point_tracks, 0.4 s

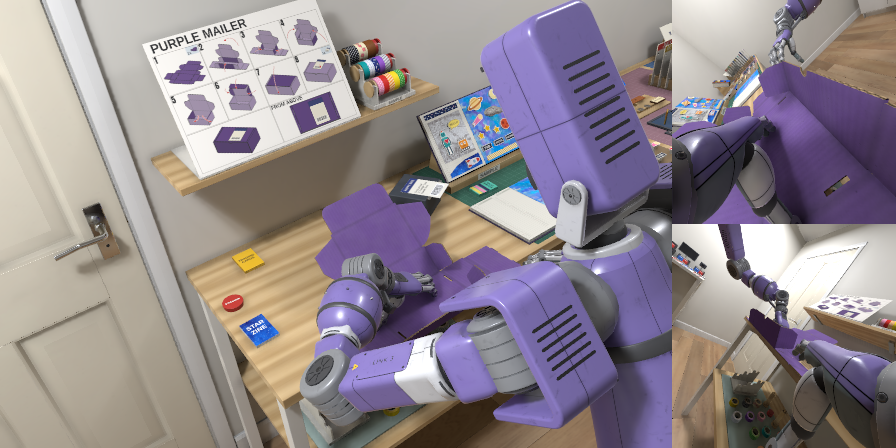R 509 151 1361, -43 73 53, -90 -37 -23, 96, tips 15 -36 106, 21 130 107, 4 131 108, -13 131 104. L 157 204 1339, 4 73 68, -82 42 -40, 96, tips 15 37 105, 21 -130 107, 4 -130 108, -12 -131 104. Base. Camera 1736, -12 -82 -56
0: (588.3, 251.7, 1.297)
1: (574.1, 296.3, 1.375)
2: (533.5, 279.2, 1.348)
3: (0.015, -0.036, 0.106)
4: (0.021, 0.130, 0.107)
5: (0.004, 0.131, 0.108)
6: (-0.013, 0.131, 0.104)
10: (405.9, 276.9, 1.257)
11: (383.9, 324.5, 1.315)
12: (422.9, 300.2, 1.362)
13: (0.015, 0.037, 0.105)
14: (0.021, -0.130, 0.107)
15: (0.004, -0.130, 0.108)
16: (-0.012, -0.131, 0.104)
base: (0.000, 0.000, 0.000)

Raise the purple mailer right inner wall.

0: (578.0, 282.4, 1.342)
1: (552.4, 320.4, 1.425)
2: (519.3, 293.0, 1.398)
4: (0.021, 0.130, 0.106)
6: (-0.013, 0.131, 0.105)
10: (406.1, 280.3, 1.261)
11: (383.9, 327.8, 1.318)
12: (423.0, 304.0, 1.365)
13: (0.016, 0.034, 0.108)
14: (0.022, -0.129, 0.108)
15: (0.006, -0.126, 0.111)
16: (-0.012, -0.132, 0.104)
